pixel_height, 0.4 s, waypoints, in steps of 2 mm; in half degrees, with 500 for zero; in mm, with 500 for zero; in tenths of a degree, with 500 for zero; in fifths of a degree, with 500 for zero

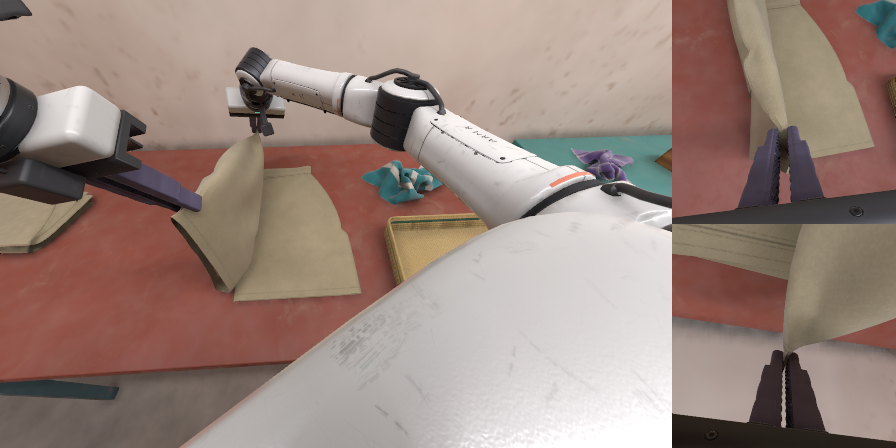R -239 332 655, -34 73 60, -94 -18 -30, 5. L -216 227 230, 16 89 42, 98 -19 2, 10. Base. Head -35 50. Camera 1289, 0 77 64, 100 0 0

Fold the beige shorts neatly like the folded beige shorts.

R243129479501496500499 L170207531499495500496 B500500481
